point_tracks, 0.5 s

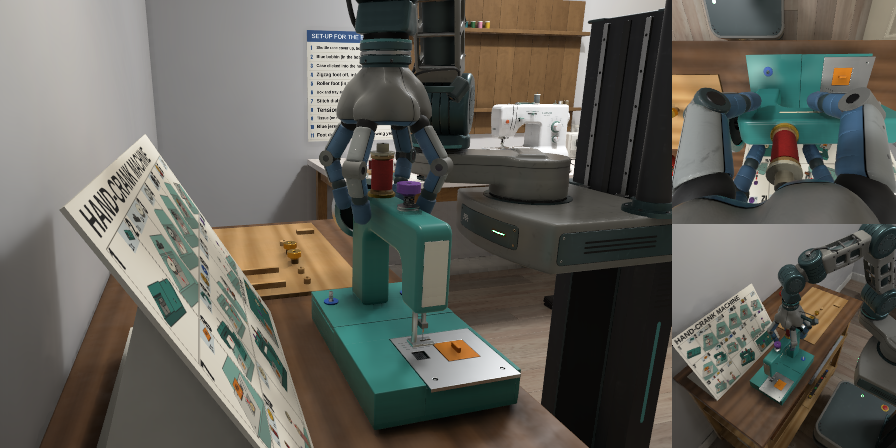R 57 -28 638, 0 97 26, -49 22 -84, 84, tips 0 -51 157, 52 0 157, 0 52 157, -52 0 157. Base. Camera 324, 0 -97 -26
0: (383.3, 100.5, 0.607)
1: (397.1, 192.8, 0.681)
2: (361.8, 208.4, 0.594)
3: (0.000, -0.051, 0.157)
4: (0.052, 0.000, 0.157)
5: (0.000, 0.052, 0.157)
6: (-0.052, 0.000, 0.157)
base: (0.000, 0.000, 0.000)

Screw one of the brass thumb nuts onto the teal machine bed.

0: (375.9, 57.2, 0.620)
1: (390.1, 152.4, 0.695)
2: (354.7, 161.7, 0.608)
4: (0.051, 0.000, 0.157)
5: (0.000, 0.051, 0.157)
6: (-0.051, 0.000, 0.157)
